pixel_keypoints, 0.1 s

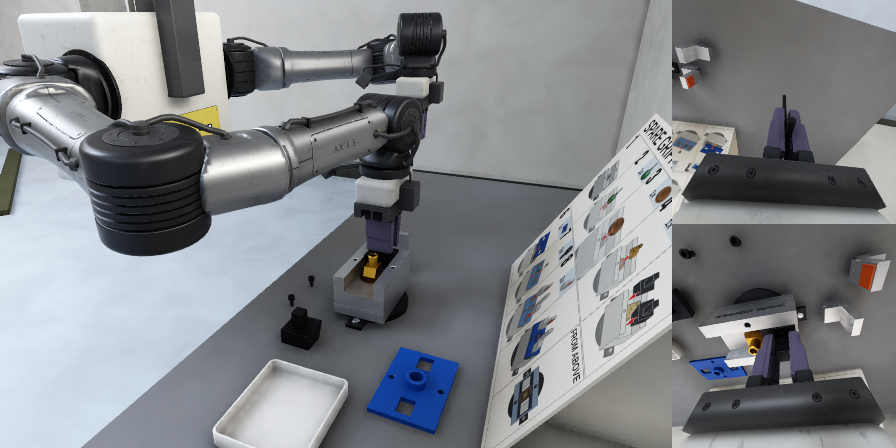R 69 23 699, 1 92 40, 44 -36 82, 16. L 150 -177 907, 2 92 40, 40 -37 84, 5. Base. Camera 390, -2 -92 -40

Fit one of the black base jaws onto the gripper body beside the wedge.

R548408501543529510548521492 L580264500578359497576362502 B500500500
